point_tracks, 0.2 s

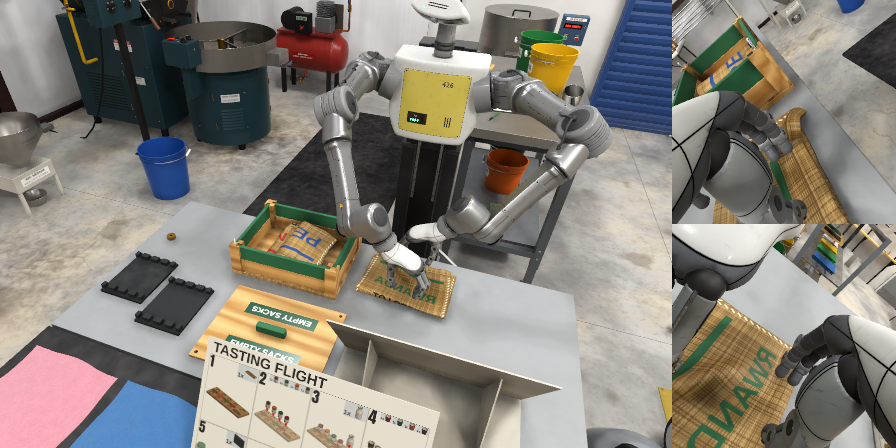R 190 169 1219, -1 80 60, 93 22 -29, 50, tips 13 18 134, 25 83 135, 7 84 135, -12 84 131. L 240 99 1312, -4 80 60, 93 25 -27, 50, tips 13 -18 134, 25 -84 135, 7 -84 135, -12 -84 132. Base. Camera 918, 2 -80 -60
0: (409.0, 251.2, 1.147)
1: (391.9, 281.4, 1.229)
2: (416.7, 288.1, 1.209)
3: (0.013, 0.018, 0.134)
4: (0.025, 0.083, 0.135)
5: (0.007, 0.084, 0.135)
6: (-0.012, 0.084, 0.131)
10: (423.0, 224.0, 1.240)
11: (428.1, 259.7, 1.303)
12: (404.9, 253.3, 1.321)
13: (0.013, -0.018, 0.134)
14: (0.025, -0.084, 0.135)
15: (0.007, -0.084, 0.135)
16: (-0.012, -0.084, 0.132)
base: (0.000, 0.000, 0.000)

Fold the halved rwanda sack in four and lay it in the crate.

0: (409.3, 252.3, 1.150)
1: (392.1, 282.3, 1.232)
2: (417.1, 289.1, 1.211)
3: (0.013, 0.017, 0.134)
10: (422.2, 225.0, 1.243)
11: (427.2, 260.4, 1.306)
12: (404.2, 254.0, 1.325)
13: (0.013, -0.017, 0.134)
15: (0.007, -0.084, 0.136)
